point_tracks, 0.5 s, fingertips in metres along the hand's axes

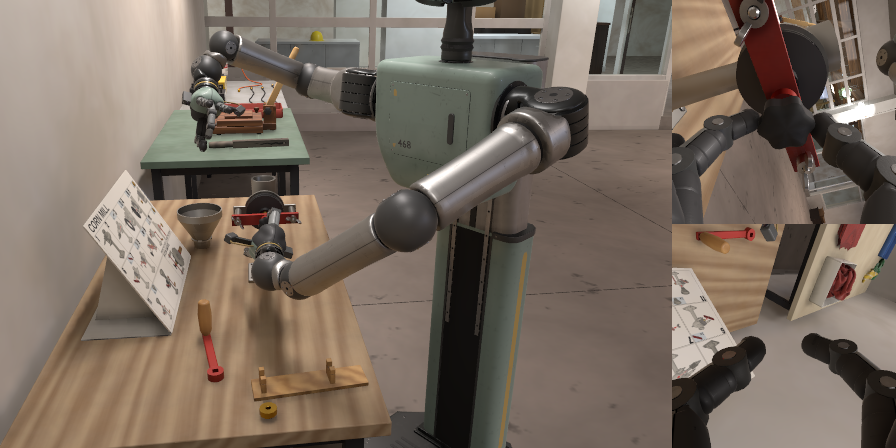R -300 -196 1356, 12 82 -56, 46 -55 -70, 24, tips 0 -22 145, 23 100 131, 0 20 146, -23 101 131. L -162 4 1381, -14 -39 91, 37 -87 -31, 32, tips 0 26 145, 23 -78 145, 0 -24 146, -23 -78 145. Base. Camera 696, 1 -93 -36
0: (205.2, 101.5, 1.423)
1: (202.0, 144.2, 1.371)
2: (207.7, 131.9, 1.340)
3 thumb: (0.000, -0.022, 0.145)
4 index: (0.023, 0.100, 0.131)
5 middle: (0.000, 0.020, 0.146)
6 ring: (-0.023, 0.101, 0.131)
10: (267.8, 246.4, 1.272)
11: (269.8, 215.1, 1.373)
12: (262.4, 234.5, 1.389)
13 thumb: (0.000, 0.026, 0.145)
14 index: (0.023, -0.078, 0.145)
15 middle: (0.000, -0.024, 0.146)
16 ring: (-0.023, -0.078, 0.145)
base: (0.000, 0.000, 0.000)

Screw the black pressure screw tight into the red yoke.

0: (205.2, 101.5, 1.423)
1: (202.0, 144.2, 1.371)
2: (207.8, 131.8, 1.340)
3 thumb: (0.000, -0.022, 0.144)
4 index: (0.023, 0.104, 0.128)
5 middle: (0.000, 0.021, 0.146)
6 ring: (-0.023, 0.103, 0.129)
10: (270.1, 244.7, 1.270)
11: (257.3, 215.3, 1.368)
12: (275.0, 232.6, 1.392)
13 thumb: (0.000, 0.031, 0.145)
14 index: (0.023, -0.095, 0.135)
15 middle: (0.000, -0.028, 0.146)
16 ring: (-0.023, -0.094, 0.136)
